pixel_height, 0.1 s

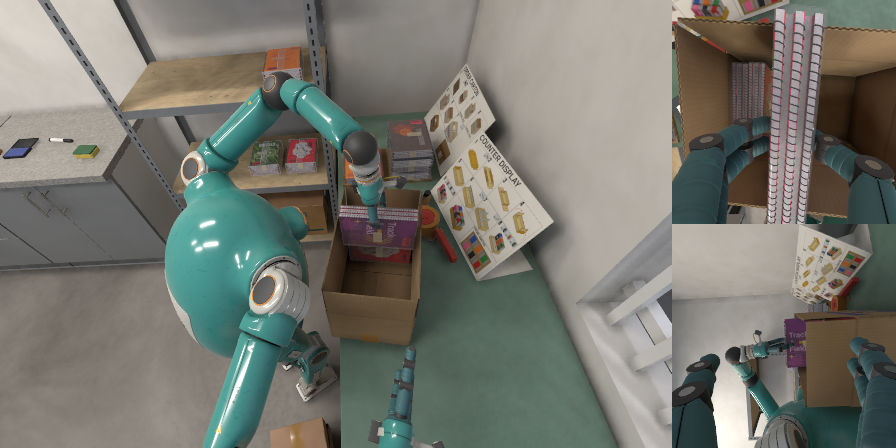R 76 674 189, 27 0 96, 0 100 0, 126, tips 0 -75 146, 12 74 146, -12 74 147. L 53 689 579, 17 98 3, -15 6 -99, 31, tips 0 29 145, 12 -19 146, -12 -19 146. Base. Camera 1015, -7 78 63, 100 9 0

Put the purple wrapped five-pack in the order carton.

R406367341500500500499t500500500i500500500m500500500 L377228276510503498485t500478492i500519493m500519493 B500500500
